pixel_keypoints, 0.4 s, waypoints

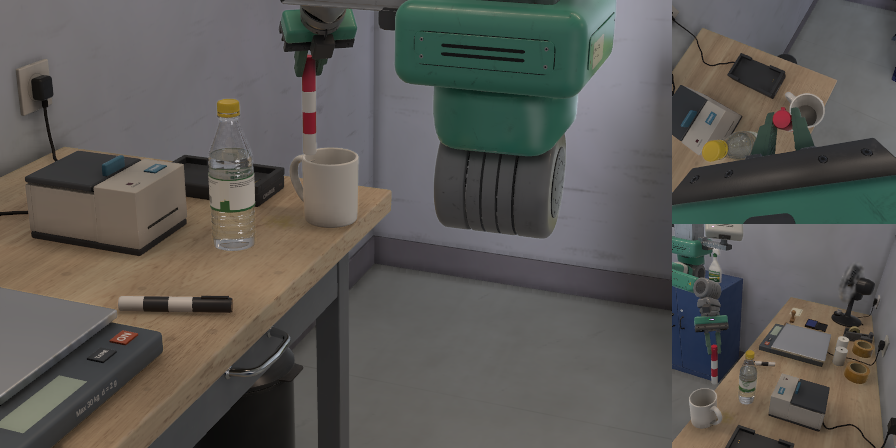R -44 -254 1818, -17 50 85, 96 -11 26, 21. Camera 723, -1 -93 -37

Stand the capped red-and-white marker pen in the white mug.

R497195521480266522491265519
